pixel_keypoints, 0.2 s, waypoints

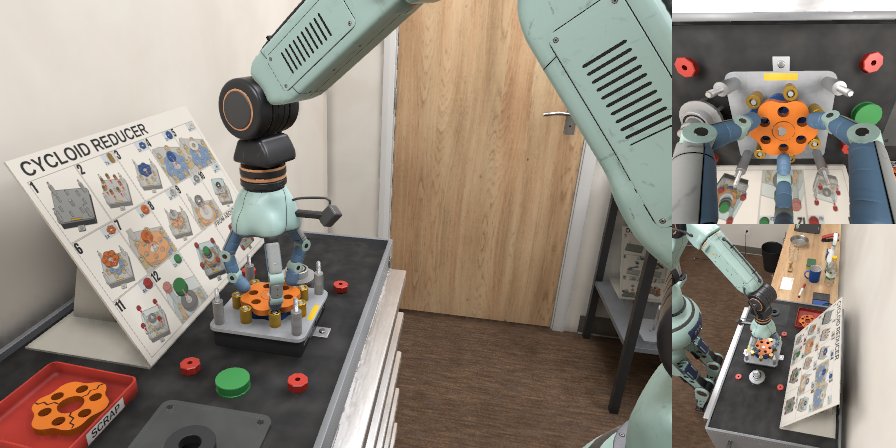R -93 89 724, 0 93 37, -70 27 -67, 60, tips 0 -38 145, 33 18 145, -33 19 146. Base. Camera 1380, 0 -93 -37

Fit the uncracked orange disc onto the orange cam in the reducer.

R429474501461574511404613490t500490501i511507501m490506501
